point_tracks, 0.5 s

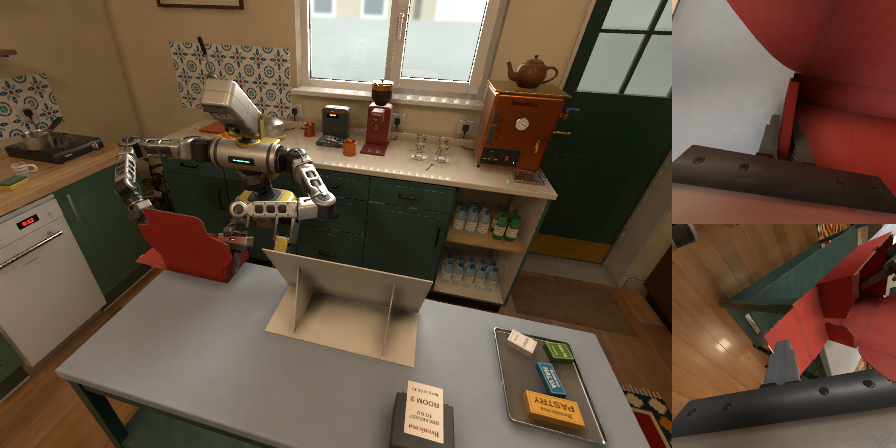R -689 37 1255, 53 85 8, 67 -35 -65, 0. L -354 157 1116, -12 99 0, -96 -12 27, 14. Base. Camera 800, 3 -84 -54
0: (137.4, 205.9, 1.246)
1: (154.5, 233.4, 1.262)
2: (156.1, 231.7, 1.249)
10: (235.4, 234.1, 1.116)
11: (226.7, 268.3, 1.120)
12: (235.3, 269.9, 1.111)
base: (0.000, 0.000, 0.000)

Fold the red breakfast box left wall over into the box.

0: (137.4, 206.0, 1.246)
1: (154.6, 233.5, 1.262)
2: (156.2, 231.7, 1.249)
10: (236.4, 240.2, 1.131)
11: (228.3, 274.2, 1.133)
12: (236.4, 275.5, 1.124)
